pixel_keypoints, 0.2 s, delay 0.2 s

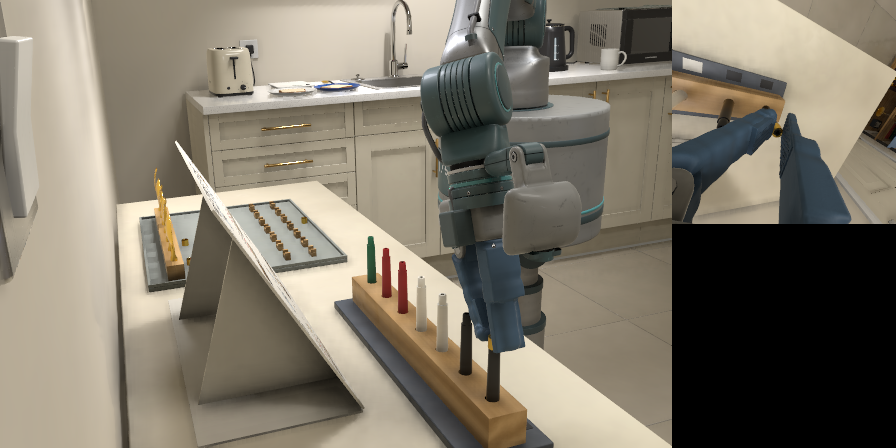R 171 115 676, 15 99 -1, 29 -6 -96, 11. Base. Camera 444, -4 -95 -30

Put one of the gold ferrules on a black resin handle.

R648494501655666511679673490 B500500500
